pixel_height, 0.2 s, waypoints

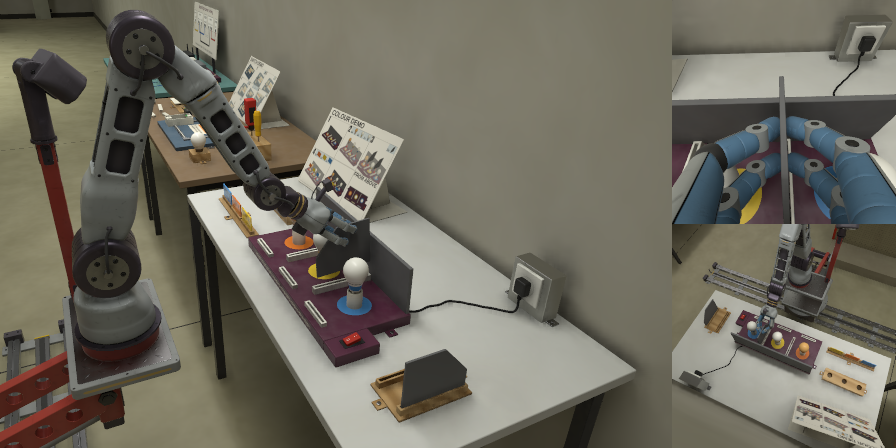R 39 627 1177, 73 59 35, 44 -1 -90, 0, tips 19 -7 146, 18 7 146, -18 8 146, -18 -7 146. Camera 807, 1 46 89, 100 -2 0

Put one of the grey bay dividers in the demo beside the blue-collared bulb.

R345236169500500500500t500519489i500470481m500470481r500530481
